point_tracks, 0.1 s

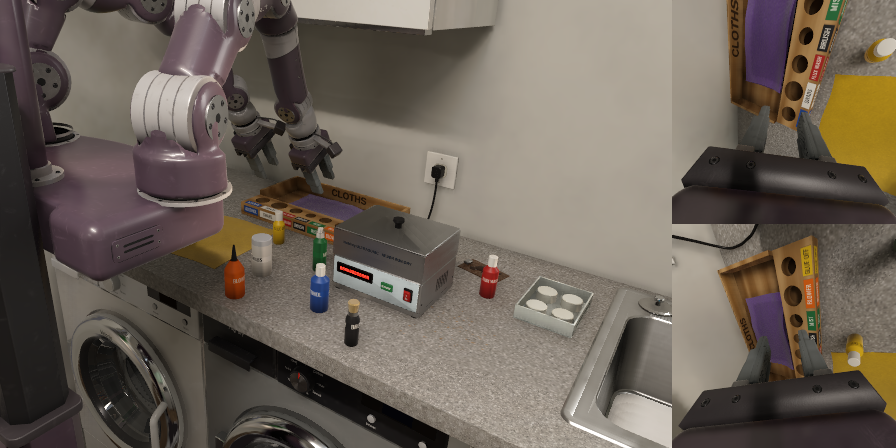R -32 -101 1303, 25 65 72, -52 71 -47, 40. L -173 -143 1386, 24 65 72, -53 71 -47, 40. Base. Camera 579, 5 -92 -40
0: (306.8, 141.2, 1.218)
1: (328.1, 171.4, 1.318)
2: (314.5, 188.8, 1.289)
10: (248.8, 128.4, 1.299)
11: (258.4, 173.8, 1.371)
12: (272.5, 157.8, 1.400)
base: (0.000, 0.000, 0.000)

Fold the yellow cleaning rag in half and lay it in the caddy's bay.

0: (297.9, 140.6, 1.214)
1: (318.8, 172.5, 1.313)
2: (304.0, 190.0, 1.281)
10: (239.4, 127.5, 1.295)
11: (247.2, 174.4, 1.363)
12: (262.5, 158.4, 1.395)
